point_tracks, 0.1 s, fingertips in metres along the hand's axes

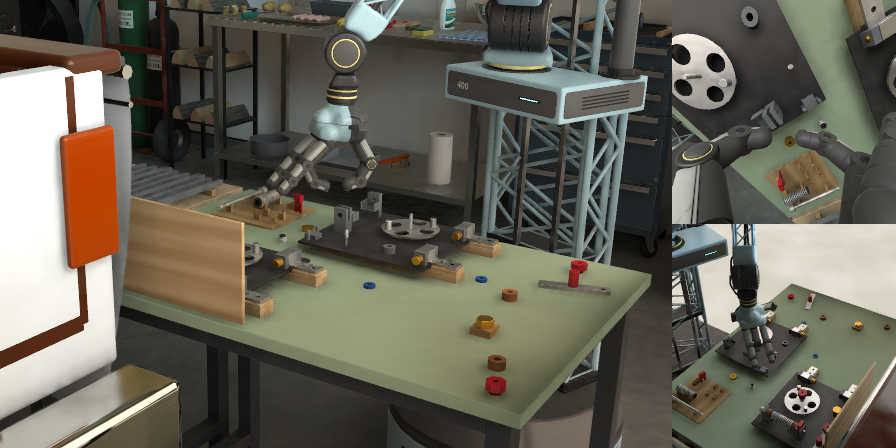R 0 -72 1978, -6 96 29, -92 5 -38, 27, tips 0 -27 158, 30 124 157, 0 24 160, -30 125 157. Base. Camera 674, 2 -95 -32
0: (338.6, 129.2, 1.943)
1: (345.6, 187.1, 1.987)
2: (323.9, 188.1, 1.969)
3 thumb: (0.000, -0.027, 0.158)
4 index: (0.030, 0.124, 0.157)
5 middle: (0.000, 0.024, 0.160)
6 ring: (-0.030, 0.125, 0.157)
base: (0.000, 0.000, 0.000)

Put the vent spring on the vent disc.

0: (334.8, 130.4, 1.942)
1: (342.1, 188.6, 1.983)
2: (319.5, 188.6, 1.972)
3 thumb: (0.000, -0.026, 0.158)
4 index: (0.030, 0.125, 0.157)
